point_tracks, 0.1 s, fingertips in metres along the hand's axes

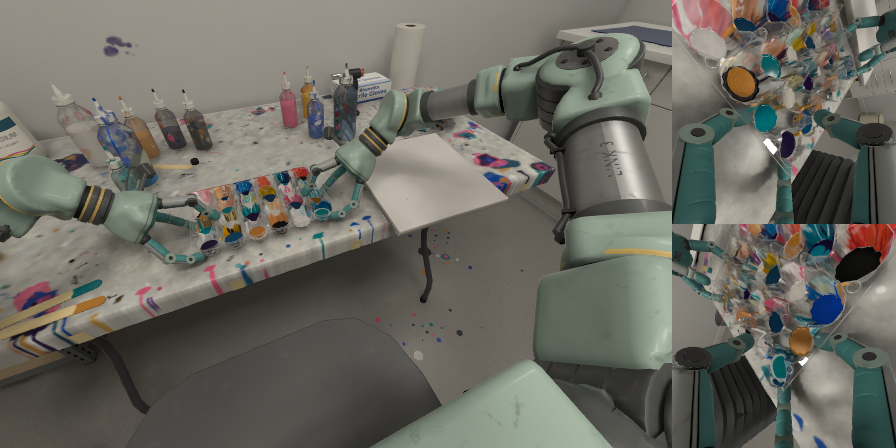R -32 -57 611, -66 69 30, 63 30 71, 77, tips 0 -46 146, 40 24 146, -40 23 147. L -269 16 540, 66 28 70, 64 -70 -32, 78, tips 0 46 146, 41 -24 147, -41 -23 147. Camera 437, 0 -70 -72
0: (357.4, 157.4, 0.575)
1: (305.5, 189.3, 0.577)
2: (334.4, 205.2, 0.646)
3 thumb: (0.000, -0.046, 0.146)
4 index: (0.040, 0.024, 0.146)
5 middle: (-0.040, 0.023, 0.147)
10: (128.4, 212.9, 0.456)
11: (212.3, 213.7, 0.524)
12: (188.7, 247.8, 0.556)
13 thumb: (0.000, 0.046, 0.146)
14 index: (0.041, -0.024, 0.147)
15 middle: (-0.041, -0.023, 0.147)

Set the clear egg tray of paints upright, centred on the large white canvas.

0: (357.7, 152.8, 0.567)
1: (308.0, 186.8, 0.575)
2: (332.1, 200.4, 0.631)
3 thumb: (0.000, -0.041, 0.146)
4 index: (0.032, 0.019, 0.146)
5 middle: (-0.032, 0.019, 0.146)
10: (125.2, 207.9, 0.448)
11: (208.9, 212.1, 0.518)
12: (188.7, 241.6, 0.545)
13 thumb: (0.000, 0.044, 0.146)
14 index: (0.036, -0.020, 0.146)
15 middle: (-0.036, -0.020, 0.146)
